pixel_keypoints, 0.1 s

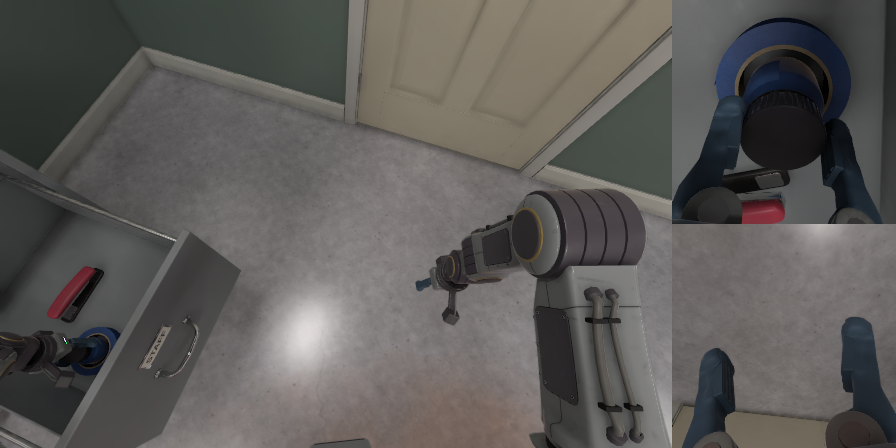R 244 143 731, 0 36 93, -100 9 -3, 72. L -601 296 708, 0 36 93, -77 60 -23, 50. Base. Camera 847, 0 -36 -93

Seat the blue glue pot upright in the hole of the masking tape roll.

R618572500 L200691521234701520259675517 B500500500
